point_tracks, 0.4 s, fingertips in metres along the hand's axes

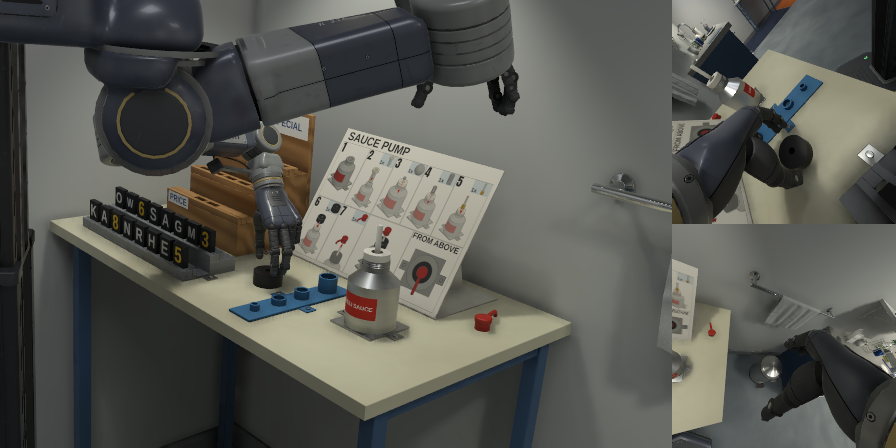R 168 -166 1135, -9 95 29, 97 2 23, 96, tips 15 -12 123, 21 106 124, 4 106 125, -13 107 122, -28 104 102. L -129 70 1613, -8 95 29, -46 -30 84, 76, tips 15 -1 125, 24 -92 125, 6 -92 125, -10 -40 66, -21 -39 60. Base. Camera 589, 8 -95 -29
0: (471.1, 9.8, 1.101)
1: (418.7, 98.4, 1.121)
2: (499.0, 103.0, 1.148)
3 thumb: (0.015, -0.012, 0.123)
4 index: (0.021, 0.106, 0.124)
5 middle: (0.004, 0.106, 0.125)
6 ring: (-0.013, 0.107, 0.122)
7 little: (-0.028, 0.104, 0.102)
10: (271.7, 199.6, 1.578)
11: (258.2, 251.4, 1.653)
12: (278.0, 268.0, 1.573)
13 thumb: (0.015, -0.001, 0.125)
14 index: (0.024, -0.092, 0.125)
15 middle: (0.006, -0.092, 0.125)
16 ring: (-0.010, -0.040, 0.066)
17 little: (-0.021, -0.039, 0.060)
base: (0.000, 0.000, 0.000)

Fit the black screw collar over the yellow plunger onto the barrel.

0: (471.0, 9.7, 1.101)
1: (418.5, 98.3, 1.121)
2: (498.8, 102.9, 1.148)
10: (271.6, 206.5, 1.582)
11: (259.1, 258.6, 1.653)
12: (276.8, 273.8, 1.581)
13 thumb: (0.015, -0.005, 0.125)
14 index: (0.024, -0.085, 0.126)
15 middle: (0.006, -0.087, 0.125)
